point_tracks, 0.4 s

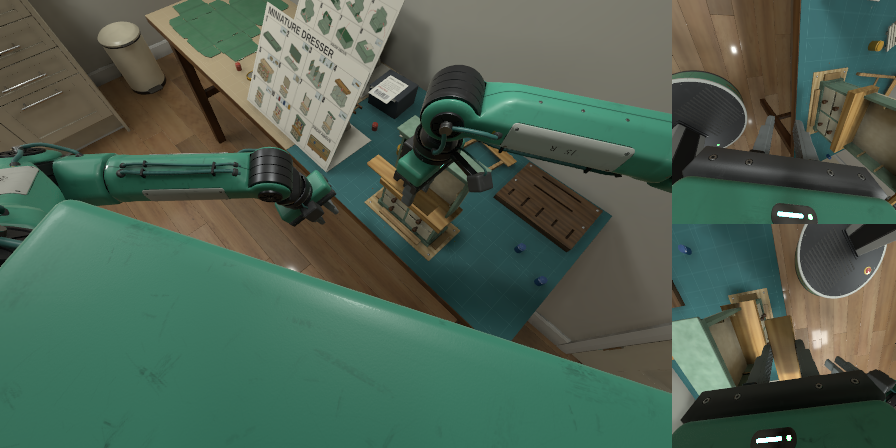R 151 -59 583, 0 46 89, -75 59 -31, 34. L -21 -22 697, 42 29 86, 79 -59 -19, 28. Base. Camera 755, 0 -46 -89
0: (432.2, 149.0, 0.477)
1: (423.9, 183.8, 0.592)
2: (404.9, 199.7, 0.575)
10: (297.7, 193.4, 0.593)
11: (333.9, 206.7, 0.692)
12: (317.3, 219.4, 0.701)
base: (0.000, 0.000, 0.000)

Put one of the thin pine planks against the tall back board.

0: (420.2, 177.5, 0.543)
1: (413.4, 205.3, 0.656)
2: (399.2, 217.3, 0.643)
10: (301.7, 213.8, 0.615)
11: (355.1, 205.4, 0.665)
12: (345.3, 219.0, 0.698)
